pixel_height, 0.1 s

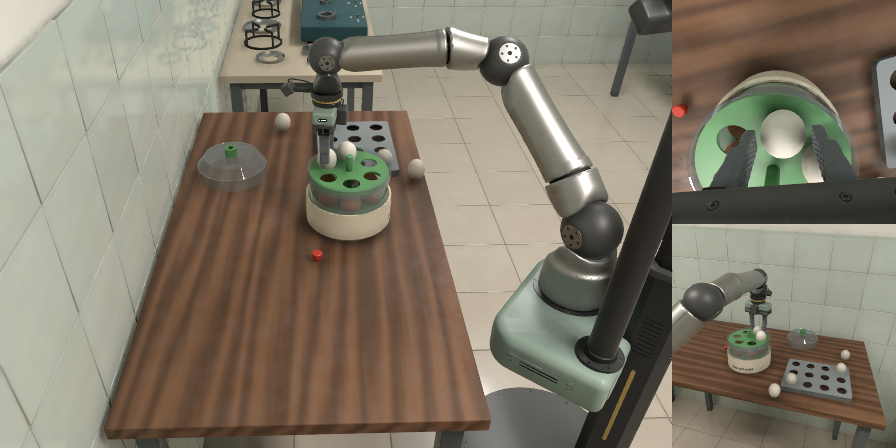R -18 702 1221, 0 100 0, 15 0 99, 51. Base. Camera 872, 0 60 80, 100 0 0

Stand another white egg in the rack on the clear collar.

R329136202500500500511 B500500500
